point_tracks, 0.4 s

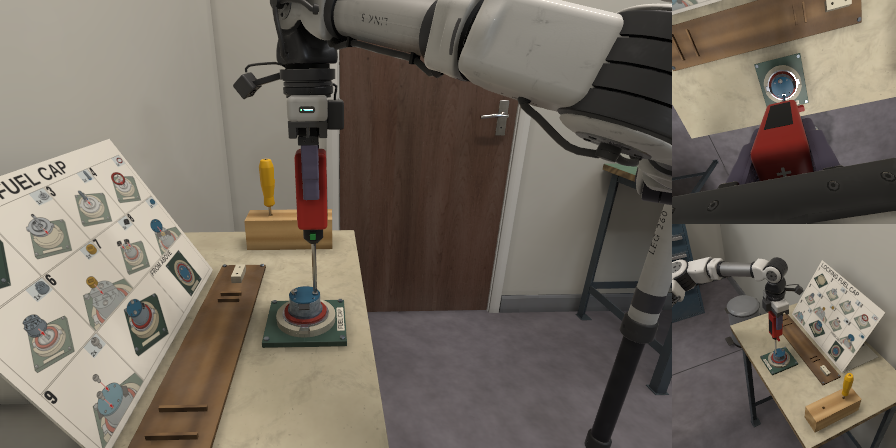R -34 -53 563, 1 93 35, -2 -35 93, 42. Camera 385, -1 -93 -37
0: (307.5, 93.9, 0.520)
1: (309.9, 190.7, 0.534)
2: (311.4, 178.8, 0.592)

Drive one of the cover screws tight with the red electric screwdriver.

0: (306.3, 97.9, 0.521)
1: (309.1, 193.3, 0.540)
2: (310.4, 183.0, 0.588)
